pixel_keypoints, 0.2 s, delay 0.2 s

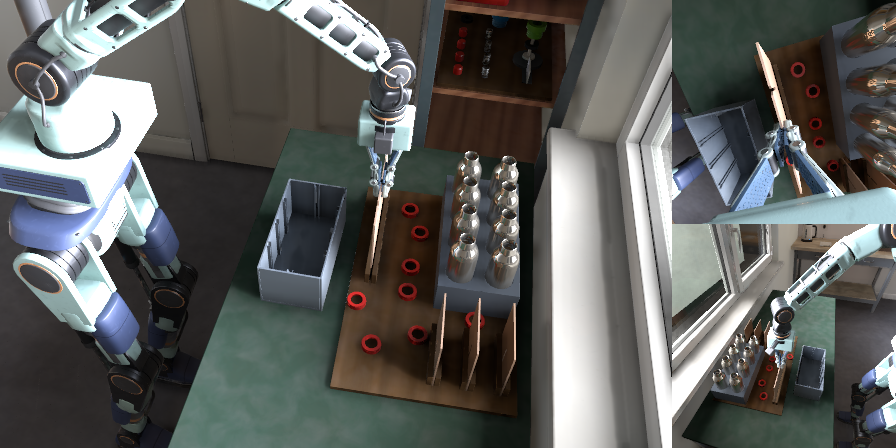R 88 -74 1314, -1 66 75, 99 13 -10, 2. Base. Camera 1101, 1 -66 -75

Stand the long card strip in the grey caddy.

R518336449510412451520414451 B500500500
